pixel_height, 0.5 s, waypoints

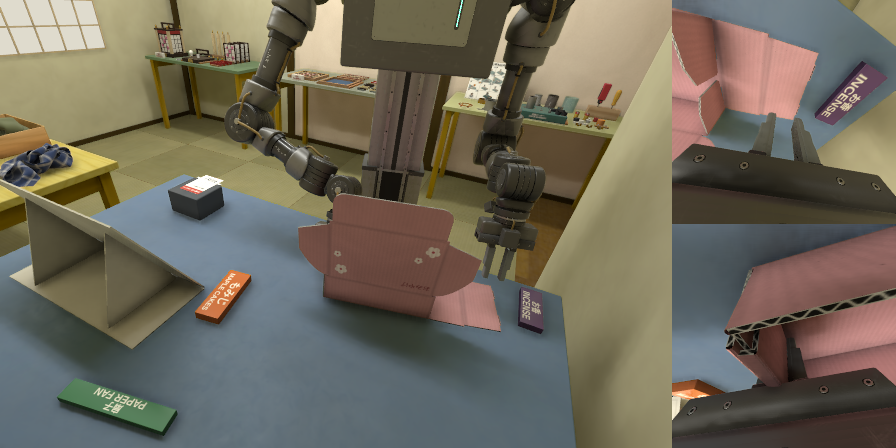R 22 567 639, -10 91 -41, 97 0 -23, 10. L 383 486 569, -6 96 -27, 97 0 -23, 23. Base. Camera 586, 3 55 83, 100 -6 0

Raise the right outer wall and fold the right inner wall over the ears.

R330276003497500501499 L509297045526499492491 B500500500
